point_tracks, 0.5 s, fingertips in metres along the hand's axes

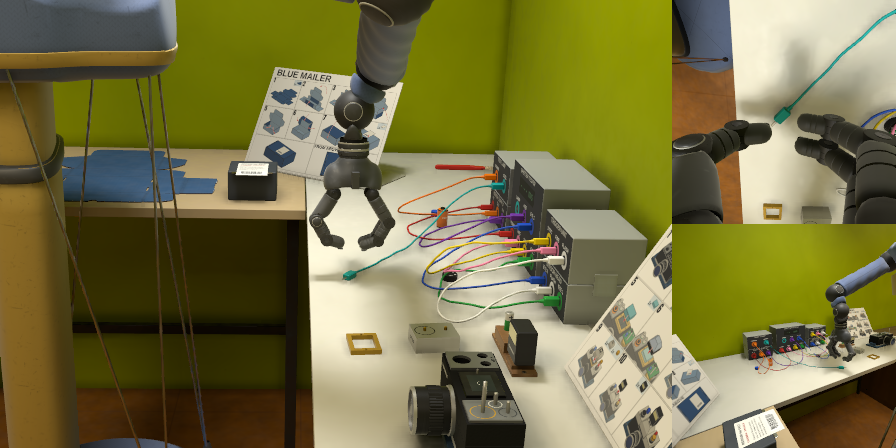R 30 45 1736, -2 98 20, 100 0 10, 27, tips 0 -25 159, 15 24 160, -15 24 160. Base. Camera 640, 3 -95 -31
0: (351.8, 184.9, 1.712)
1: (338.6, 246.4, 1.733)
2: (362.6, 246.2, 1.738)
3 thumb: (0.000, -0.025, 0.159)
4 index: (0.015, 0.024, 0.160)
5 middle: (-0.015, 0.024, 0.160)
base: (0.000, 0.000, 0.000)

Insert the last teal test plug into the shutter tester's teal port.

0: (351.9, 190.8, 1.716)
1: (338.4, 251.7, 1.740)
2: (362.5, 252.0, 1.741)
